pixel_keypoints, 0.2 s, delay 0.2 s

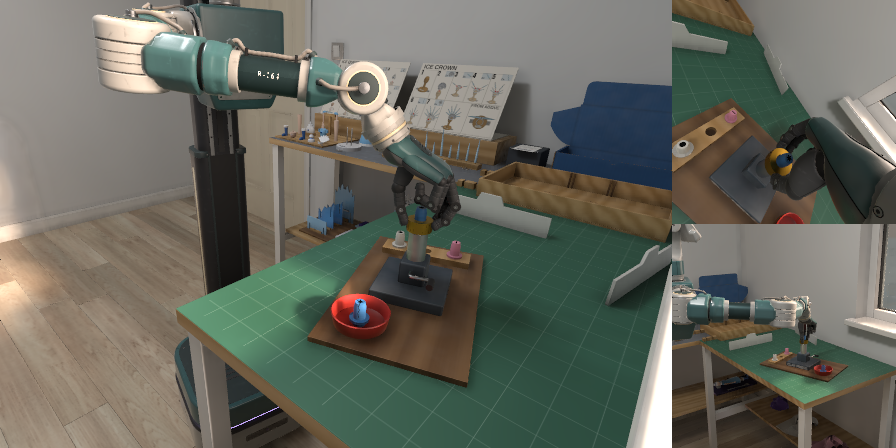R 136 -9 650, -2 91 41, 99 9 -14, 34, tips 13 22 124, 24 70 125, 7 71 125, -10 40 59, -21 40 54. Camera 1179, 4 -92 -39

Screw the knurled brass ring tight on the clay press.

R592379500573484516592496485t505520495i498490498m500491498r499502497l500501499
